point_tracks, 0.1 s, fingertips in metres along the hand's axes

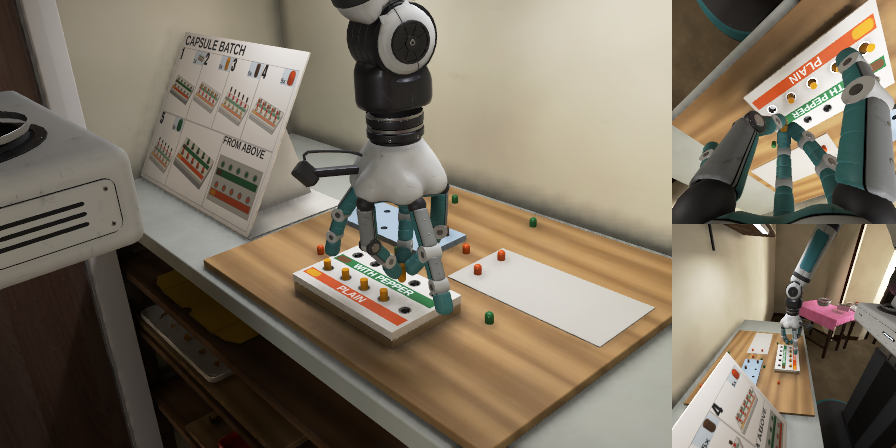R 74 44 766, 8 90 42, 79 -32 53, 5, tips 0 -10 147, 89 -29 145, 6 8 146, -6 9 147, -96 -31 142. Base. Camera 451, -8 -91 -41
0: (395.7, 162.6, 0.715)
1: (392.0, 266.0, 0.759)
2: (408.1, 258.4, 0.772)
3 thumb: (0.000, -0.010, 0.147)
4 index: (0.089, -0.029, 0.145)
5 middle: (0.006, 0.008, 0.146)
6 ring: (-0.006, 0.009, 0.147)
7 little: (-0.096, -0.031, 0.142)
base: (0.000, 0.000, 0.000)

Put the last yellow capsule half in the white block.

0: (397.2, 167.7, 0.703)
1: (395.2, 272.2, 0.747)
2: (408.4, 266.0, 0.757)
3 thumb: (0.000, -0.002, 0.142)
5 middle: (0.002, 0.002, 0.142)
6 ring: (-0.001, 0.002, 0.142)
base: (0.000, 0.000, -0.001)
